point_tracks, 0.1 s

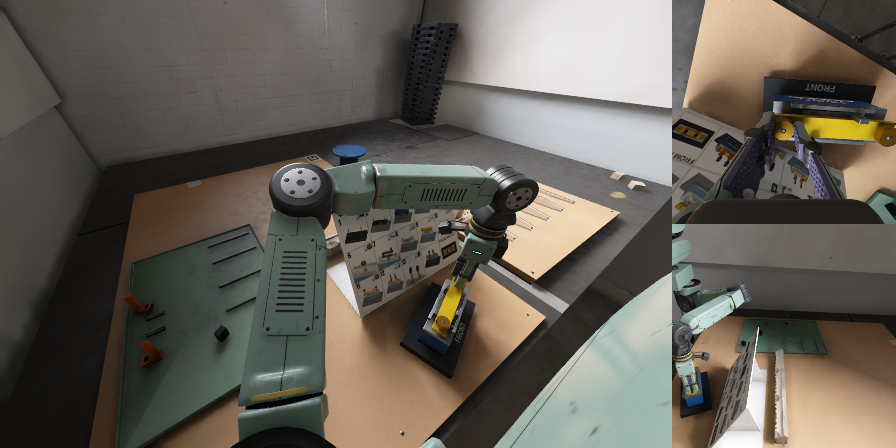R 308 131 562, 1 79 61, -54 52 -66, 24. Base. Camera 576, 0 -79 -62
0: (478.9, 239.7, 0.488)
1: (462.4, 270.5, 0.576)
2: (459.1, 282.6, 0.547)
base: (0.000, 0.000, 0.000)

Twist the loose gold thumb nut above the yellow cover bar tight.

0: (478.9, 239.8, 0.488)
1: (465.3, 273.8, 0.568)
2: (456.3, 279.2, 0.555)
